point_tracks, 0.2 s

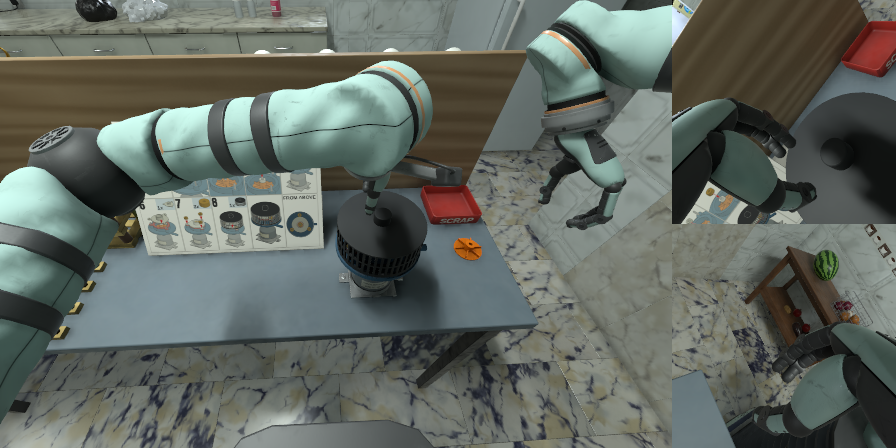R 325 -23 392, -1 65 76, 47 67 -57, 34, tips 12 16 104, 20 63 105, 5 62 105. L 53 -42 423, -2 66 75, -11 75 -65, 35, tips 13 -15 104, 20 -63 105, 5 -63 105. Base. Head -2 41. Camera 550, 0 -65 -76
0: (629.7, 132.0, 0.300)
1: (543.4, 195.7, 0.407)
2: (579.1, 219.8, 0.376)
3: (0.012, 0.016, 0.104)
4: (0.020, 0.063, 0.105)
5: (0.005, 0.062, 0.105)
10: (380.5, 124.2, 0.332)
11: (368.8, 208.7, 0.404)
12: (369.9, 184.4, 0.441)
13: (0.013, -0.015, 0.104)
14: (0.020, -0.063, 0.105)
15: (0.005, -0.063, 0.105)
base: (0.000, 0.000, 0.000)
head: (-0.041, 0.717)

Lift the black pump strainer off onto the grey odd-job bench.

0: (630.7, 131.4, 0.300)
1: (543.9, 195.4, 0.406)
2: (579.6, 219.5, 0.375)
10: (398.8, 131.6, 0.345)
11: (384.5, 212.0, 0.418)
12: (385.0, 187.8, 0.454)
13: (0.013, -0.015, 0.105)
15: (0.005, -0.064, 0.105)
